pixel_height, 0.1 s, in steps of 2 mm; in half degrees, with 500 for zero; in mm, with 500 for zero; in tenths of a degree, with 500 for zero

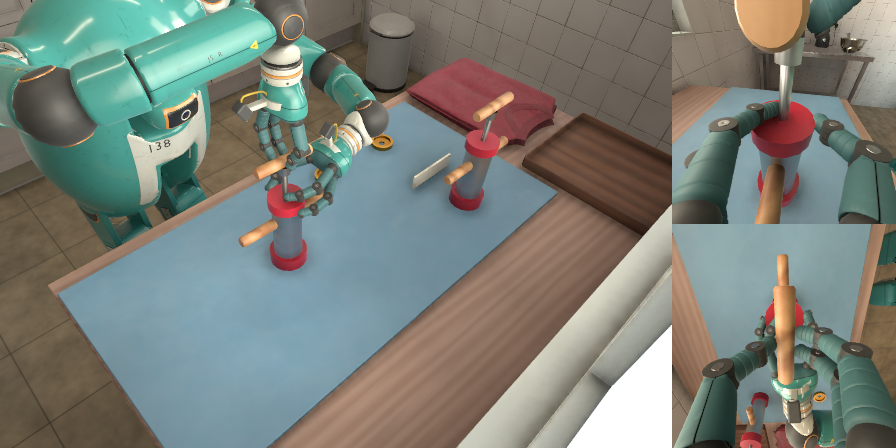R -64 552 658, -1 100 -2, -67 1 74, 18, tips 0 -16 146, 12 20 147, -12 18 147. L -63 645 663, -65 20 -73, -75 -1 67, 46, tips 0 38 145, 12 -10 147, -12 -41 147. Base. Camera 1683, 3 73 68, 100 -4 0

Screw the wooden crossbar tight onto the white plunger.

R284156566500500500482t500533480i500473488m500473486 L287194519500500500485t500472492i500525488m500523496 B500500500
